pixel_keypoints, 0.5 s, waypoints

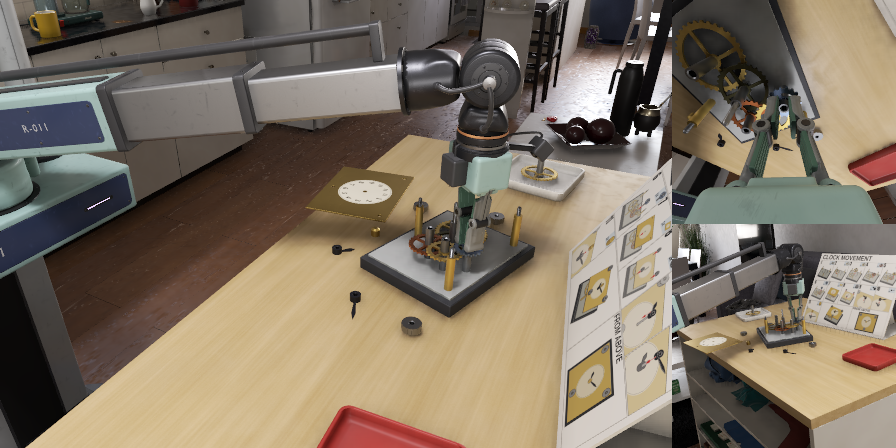R 186 18 783, 1 87 50, 35 46 -82, 11. Base. Camera 489, -1 -87 -50

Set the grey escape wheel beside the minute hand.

R644318442630445442638455452 B500500500
